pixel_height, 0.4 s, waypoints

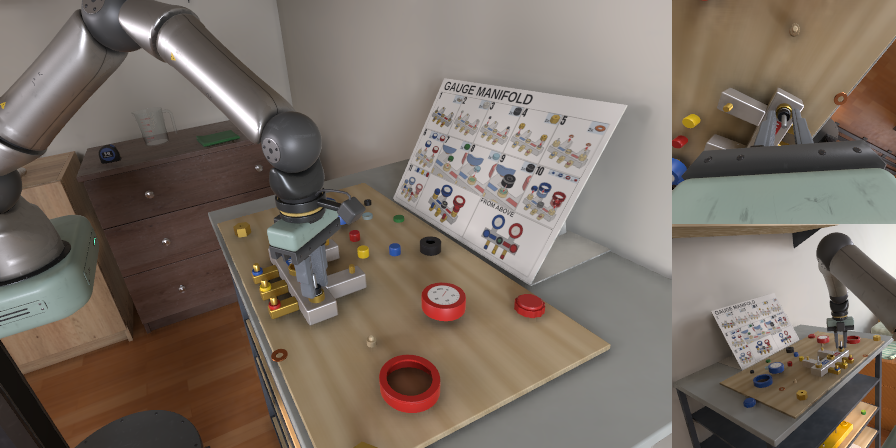R -74 372 521, 0 100 0, -53 0 -85, 23. Camera 439, -5 46 88, 99 11 0

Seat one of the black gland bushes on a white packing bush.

R312276079
